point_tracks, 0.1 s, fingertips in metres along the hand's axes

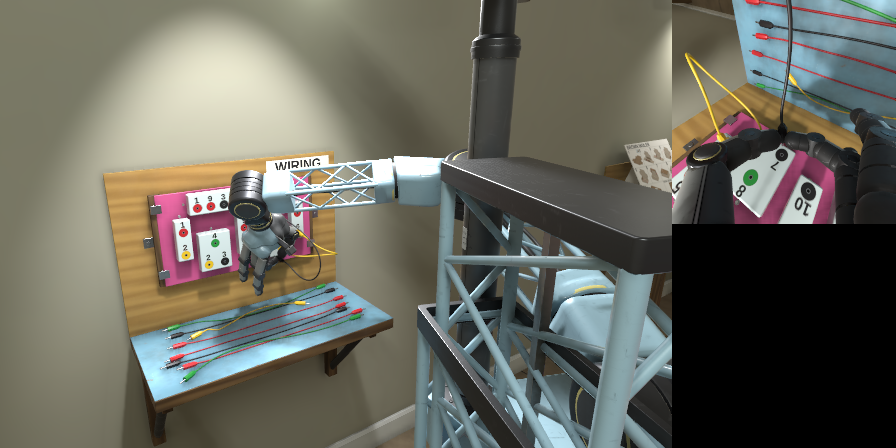R -153 91 1200, 12 55 83, -70 63 -32, 4, tips 0 -16 159, 30 95 176, 0 11 161, -30 97 176. Base. Camera 1342, -1 -96 -29
0: (265.8, 233.4, 1.101)
1: (280.5, 254.5, 1.204)
2: (273.8, 260.4, 1.197)
3 thumb: (0.000, -0.016, 0.159)
4 index: (0.030, 0.095, 0.176)
5 middle: (0.000, 0.011, 0.161)
6 ring: (-0.030, 0.097, 0.176)
base: (0.000, 0.000, 0.000)

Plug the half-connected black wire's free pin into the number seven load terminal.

0: (262.0, 230.3, 1.111)
1: (277.1, 253.0, 1.211)
2: (271.5, 257.9, 1.204)
3 thumb: (0.000, 0.001, 0.148)
4 index: (0.030, 0.094, 0.176)
5 middle: (0.000, -0.014, 0.143)
